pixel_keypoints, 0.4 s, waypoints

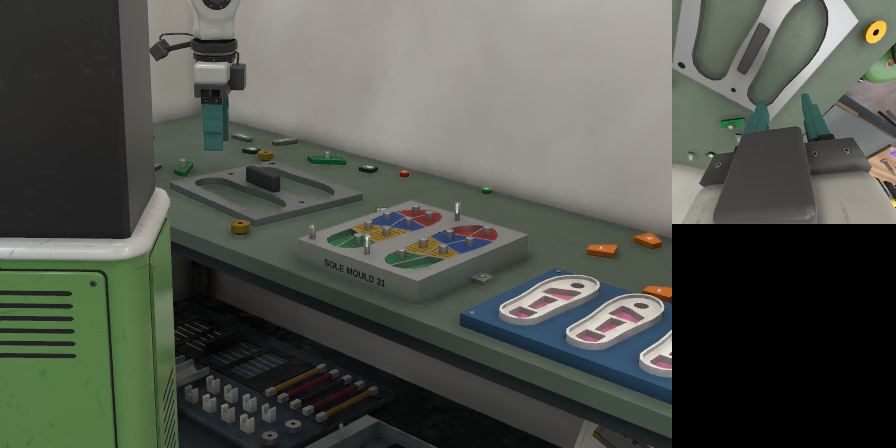R -184 -133 1676, -1 94 33, -5 33 -94, 48. Base. Camera 531, 1 -94 -33

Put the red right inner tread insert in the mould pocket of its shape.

R300236553308339551300354553 B500500500
